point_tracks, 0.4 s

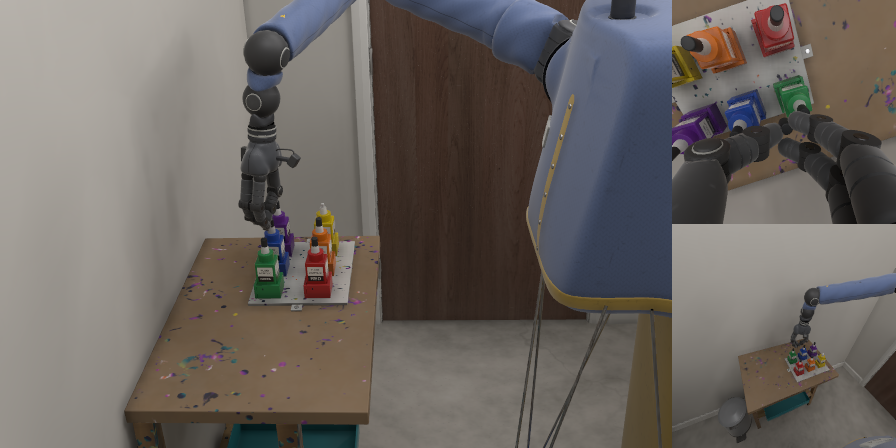R -158 -14 1711, -2 92 39, -43 35 -83, 0, tips 0 -13 176, 15 13 179, -15 5 175. Base. Camera 946, -6 -89 -46
0: (261.5, 164.0, 1.664)
1: (264.7, 214.8, 1.719)
2: (260.0, 218.0, 1.703)
3: (0.000, -0.013, 0.176)
4: (0.015, 0.013, 0.179)
5: (-0.015, 0.005, 0.175)
base: (0.000, 0.000, 0.000)

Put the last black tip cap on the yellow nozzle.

0: (293.5, 146.3, 1.735)
1: (296.1, 196.0, 1.789)
2: (291.8, 198.7, 1.773)
3: (0.000, -0.006, 0.174)
4: (0.015, 0.001, 0.174)
5: (-0.015, 0.005, 0.176)
